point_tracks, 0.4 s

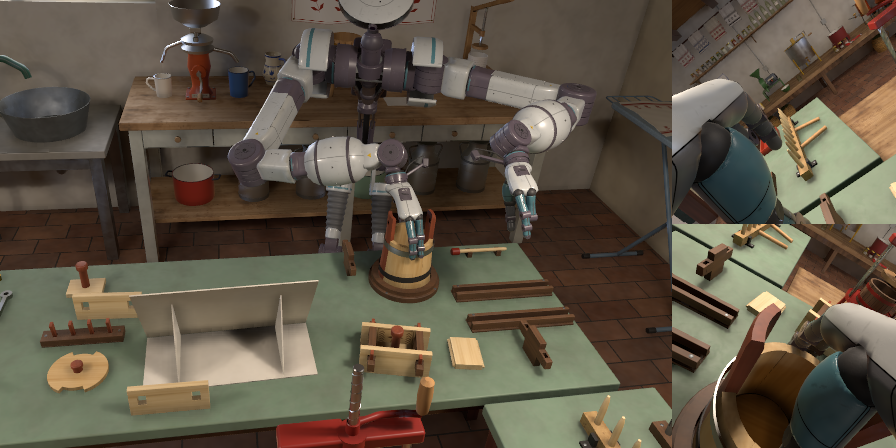R 217 44 1755, 6 85 52, 16 51 -85, 119, tips 22 -26 145, 31 137 150, 6 136 152. L 467 10 1531, 4 99 15, -8 -15 99, 55, tips 22 -6 153, 21 -109 155, 9 -54 93. Base. Camera 1121, 5 -84 -54
0: (409.3, 202.5, 1.693)
1: (402.9, 226.1, 1.814)
2: (415.6, 251.1, 1.696)
3: (0.022, -0.026, 0.145)
4: (0.031, 0.137, 0.150)
5: (0.006, 0.136, 0.152)
10: (518.1, 180.0, 1.513)
11: (512.5, 224.7, 1.568)
12: (523.7, 229.2, 1.495)
13: (0.022, -0.006, 0.153)
14: (0.021, -0.109, 0.155)
15: (0.009, -0.054, 0.093)
base: (0.000, 0.000, 0.000)

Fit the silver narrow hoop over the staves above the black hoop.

0: (408.7, 204.7, 1.697)
1: (402.7, 227.9, 1.818)
2: (415.3, 253.1, 1.700)
3: (0.020, -0.019, 0.147)
4: (0.029, 0.119, 0.155)
5: (0.006, 0.129, 0.153)
10: (518.2, 180.0, 1.513)
11: (512.6, 224.7, 1.568)
12: (523.7, 229.2, 1.495)
13: (0.021, -0.006, 0.153)
14: (0.021, -0.109, 0.154)
